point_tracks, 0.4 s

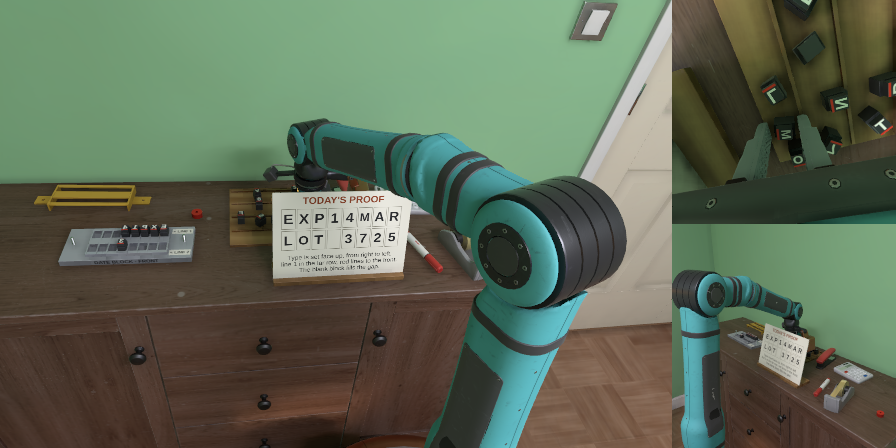R -66 7 1088, -9 76 65, -10 -65 75, 31. Camera 745, 9 -76 -64
0: (308.8, 183.4, 1.011)
1: (306.5, 233.5, 1.069)
2: (305.3, 218.9, 1.107)

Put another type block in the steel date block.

0: (308.8, 183.7, 1.011)
1: (306.2, 229.3, 1.081)
2: (305.7, 223.3, 1.096)
